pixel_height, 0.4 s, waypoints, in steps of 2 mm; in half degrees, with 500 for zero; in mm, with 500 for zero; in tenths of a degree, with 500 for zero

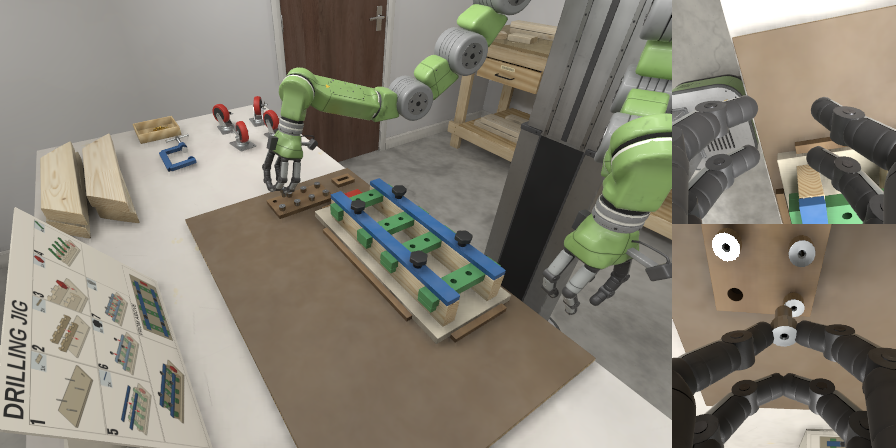R -160 529 846, -27 94 -21, 61 0 -79, 10, tips 18 -12 145, 18 14 146, -18 4 142, -18 -6 142. L 379 470 418, 0 100 0, -94 0 -34, 33, tips 19 24 147, 18 -25 147, -18 -24 147, -18 24 147. Base. Camera 1481, -1 61 79, 100 1 0

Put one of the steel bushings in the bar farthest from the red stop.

R314191500499493500490t500527484i500459472m500471479r500530479 L575294506t500500500i500500500m500500499r500500500 B500500500
